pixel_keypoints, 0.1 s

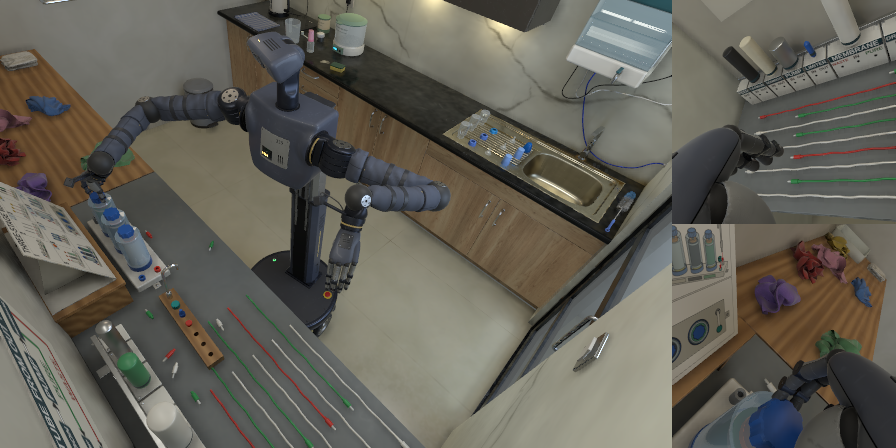R -859 -101 1345, -11 68 73, -83 -47 31, 39, tips 15 19 124, 24 74 125, 6 73 125, -10 43 56, -22 42 51. L -2 131 1058, -11 67 74, 25 -70 67, 96, tips 15 12 123, 21 -106 124, 4 -106 125, -13 -107 122, -28 -104 102. Base. Camera 2079, 11 -67 -74

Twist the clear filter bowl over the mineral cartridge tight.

R250418499266461500260451500t504531491i498483496m500485495r500500500l501500500 L503528500 B500500500
